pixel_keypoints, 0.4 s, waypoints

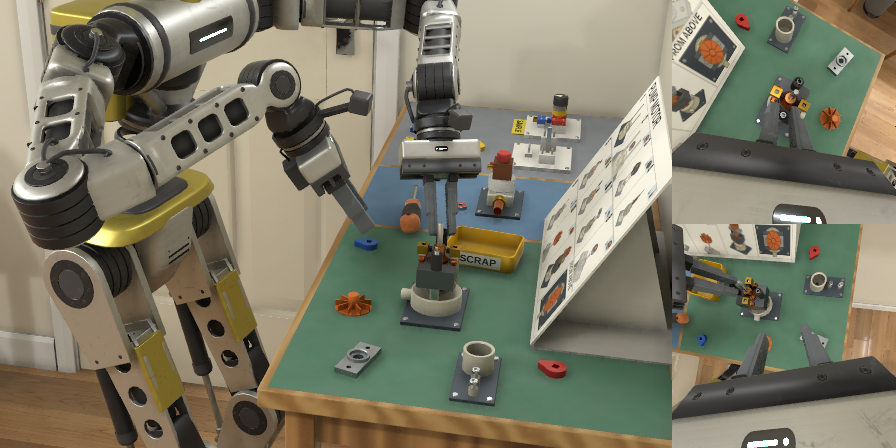R 31 -13 1390, 54 74 41, 13 41 -90, 46. L 149 4 1522, 2 98 -18, -100 2 -5, 15. Base. Camera 753, 1 -91 -42

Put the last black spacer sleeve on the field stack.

R472376500 L601389503597512503612511503 B500500500
